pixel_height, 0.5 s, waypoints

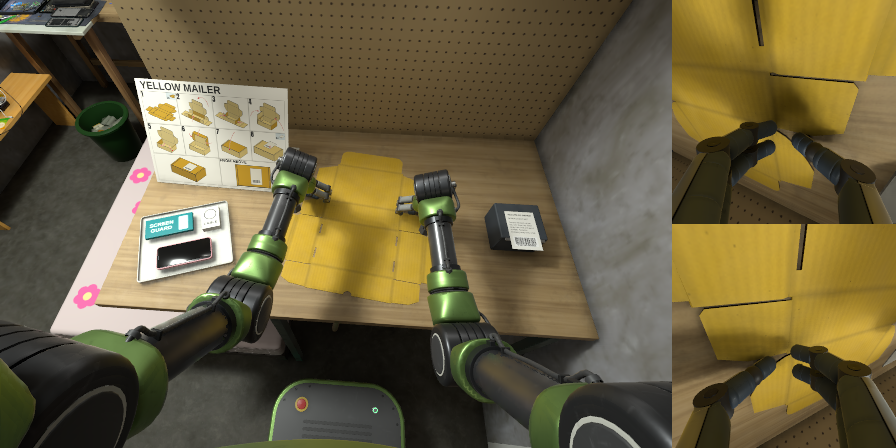R 206 806 532, -33 86 40, -93 -38 4, 15, tips 0 -17 146, 12 15 146, -12 15 146. L -47 806 582, 46 86 23, -87 38 32, 15, tips 0 17 145, 12 -16 146, -12 -16 146. Base. Camera 829, 0 86 52, 100 0 0

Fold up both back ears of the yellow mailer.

R411209033497500501504t500496501i500500500m500500500 L315193033498500500506t500506502i500499500m500499500 B500500500
